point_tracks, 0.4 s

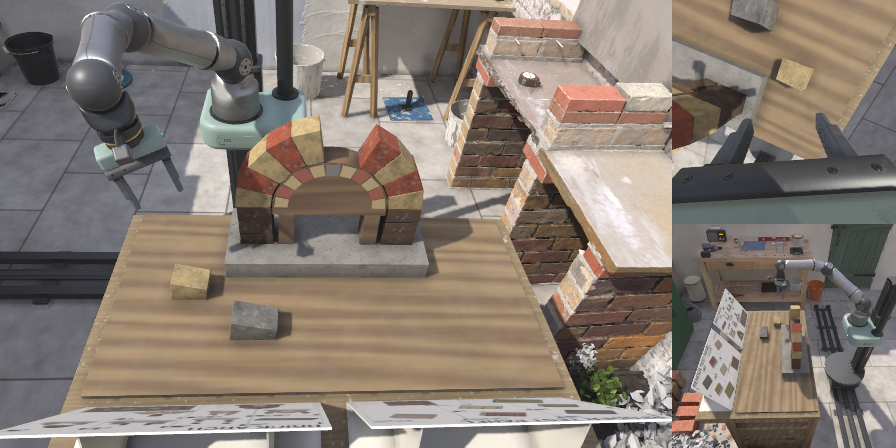R -335 -58 872, 16 70 70, -87 43 -23, 72. Base. Camera 858, 7 -71 -70
0: (125.5, 139.3, 0.788)
1: (179.0, 182.1, 0.883)
2: (131.7, 202.3, 0.861)
base: (0.000, 0.000, 0.000)

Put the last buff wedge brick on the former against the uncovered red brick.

0: (115.6, 179.5, 0.827)
1: (168.8, 207.3, 0.933)
2: (139.8, 242.3, 0.884)
